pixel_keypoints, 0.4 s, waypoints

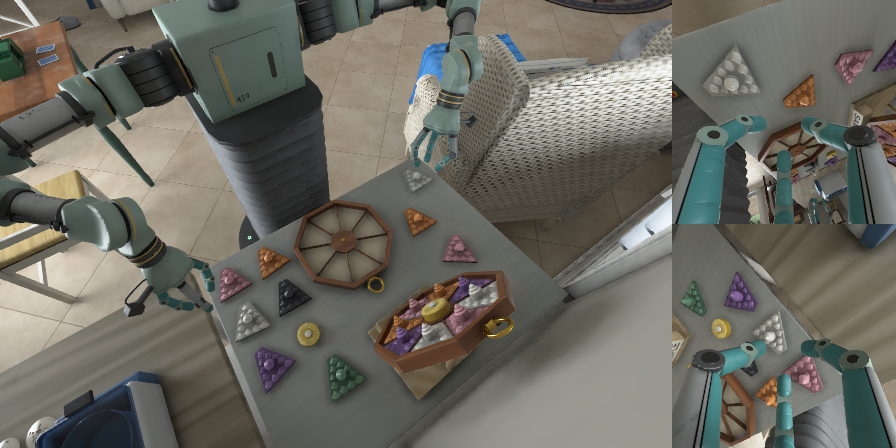R -292 164 650, 31 69 65, -68 -32 66, 46, tips 0 -31 146, 26 15 146, -27 16 147. L 252 -170 820, -15 80 58, 72 49 -49, 46, tips 0 31 146, 27 -16 146, -27 -15 146. Base. Camera 763, -3 -52 -85

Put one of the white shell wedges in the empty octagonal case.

R328562500372621504361601497t500501500i500500500m499501500 L592330521594397533579385537t500500500i500500500m500500500 B500500500
